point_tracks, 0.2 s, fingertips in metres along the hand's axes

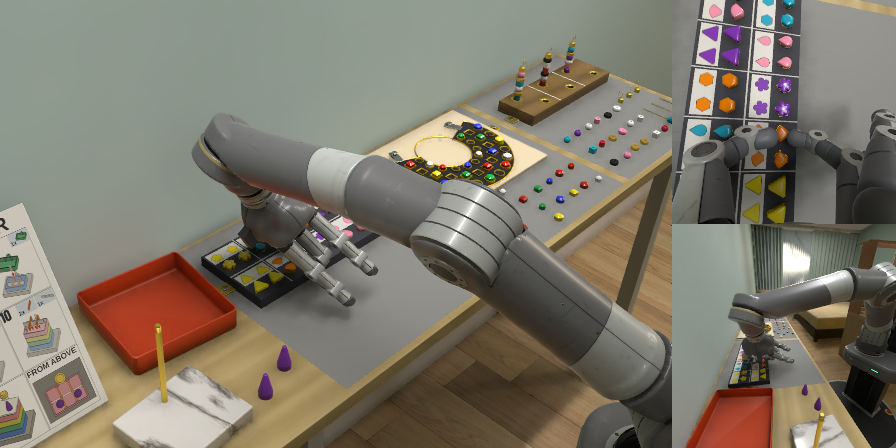R -48 54 1461, 36 56 74, 72 34 -60, 10, tips 0 -19 158, 30 116 165, 0 14 160, -30 118 163. Base. Camera 939, 5 -80 -59
0: (275.0, 214.1, 1.372)
1: (298.8, 253.4, 1.470)
2: (311.8, 260.2, 1.452)
3 thumb: (0.000, -0.019, 0.158)
4 index: (0.030, 0.116, 0.165)
5 middle: (0.000, 0.014, 0.160)
6 ring: (-0.030, 0.118, 0.163)
base: (0.000, 0.000, 0.000)

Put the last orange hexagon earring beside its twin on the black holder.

0: (275.0, 214.1, 1.372)
1: (296.6, 252.2, 1.474)
2: (314.1, 261.3, 1.449)
3 thumb: (0.000, -0.025, 0.158)
4 index: (0.030, 0.119, 0.163)
5 middle: (0.000, 0.022, 0.160)
6 ring: (-0.030, 0.120, 0.161)
